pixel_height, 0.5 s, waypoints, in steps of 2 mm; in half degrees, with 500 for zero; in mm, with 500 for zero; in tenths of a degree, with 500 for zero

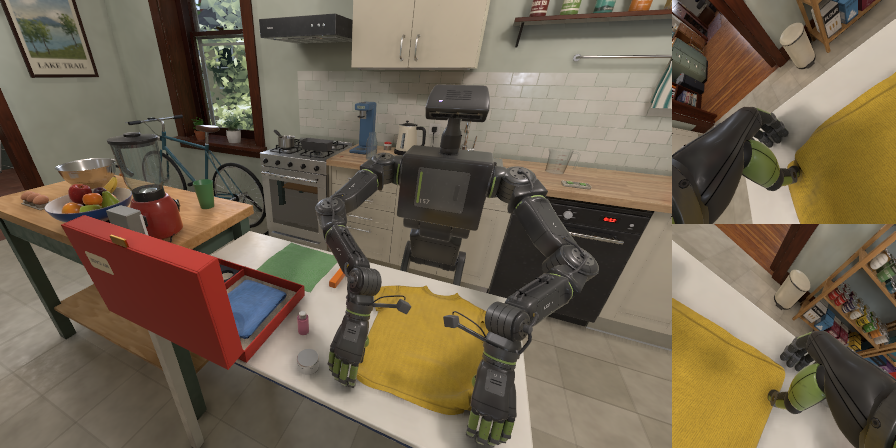R 54 651 498, 6 99 10, -40 12 -91, 47, tips 15 17 124, 20 81 125, 4 77 125, -12 77 121, -28 79 109. L 300 650 384, 5 99 11, 42 -12 90, 47, tips 15 -17 124, 21 -80 125, 4 -77 125, -13 -77 122, -28 -79 109. Base. Camera 1469, 0 45 89, 100 -1 0

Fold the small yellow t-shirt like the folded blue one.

R355357429493500503498t500500500i501496500m500500500r500500500l500500500 L478405429493500503498t500500500i500504500m500500500r500500500l500500500 B500500500
